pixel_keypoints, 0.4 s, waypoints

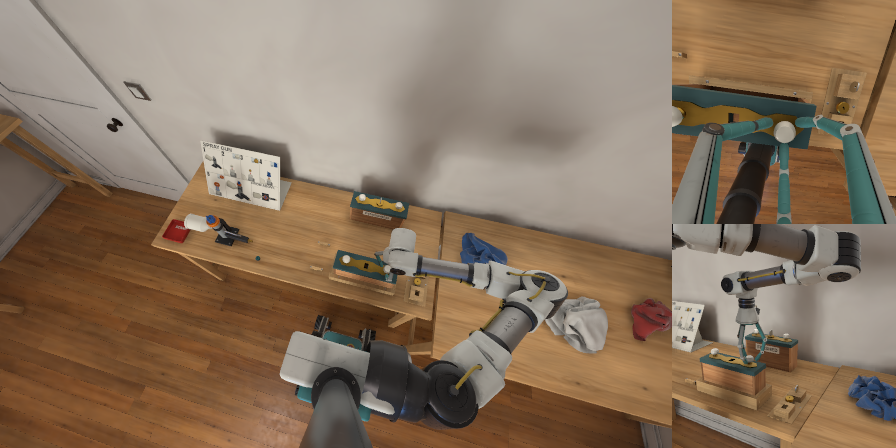R 213 188 1098, 1 45 89, 80 54 -27, 40, tips 0 -26 200, 23 14 200, -23 13 199. Base. Camera 1245, 0 -45 -89

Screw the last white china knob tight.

R555552499547558500553572499t500508500i493496500m504497500
